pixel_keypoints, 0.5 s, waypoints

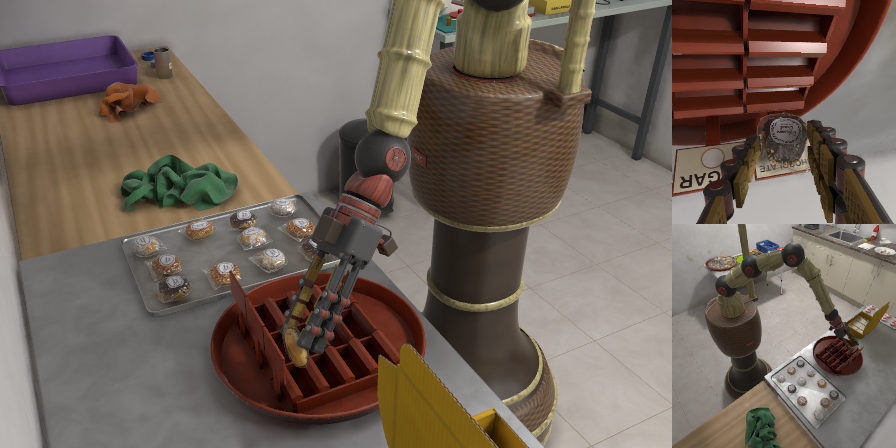R -48 153 1012, -42 90 -6, 60 23 -77, 46. Base. Camera 778, -1 -85 -53

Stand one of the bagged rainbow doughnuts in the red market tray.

R501569512456669510479691514 B500500500
